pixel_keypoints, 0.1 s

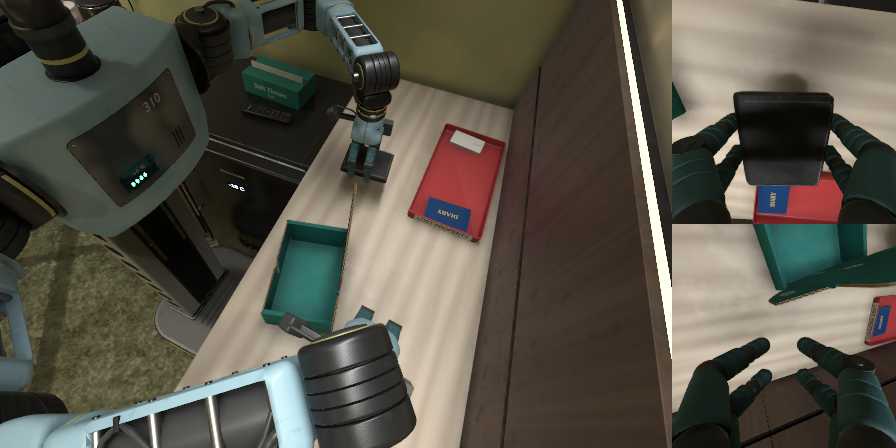R 37 171 433, 11 28 95, 46 -86 20, 25, tips 19 -21 131, 19 21 131, -19 21 131, -19 -21 131. L 67 -152 774, -3 54 84, 29 -80 52, 80, tips 19 48 132, 19 -48 132, -19 -48 132, -19 48 132. Base. Camera 1534, 4 -54 -84

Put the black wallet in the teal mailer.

R523709500520713501534670499t500501501i500500501m500500500r500500500 L507355462510397463498436471t500473498i500544492m500543493r500456492 B500500500
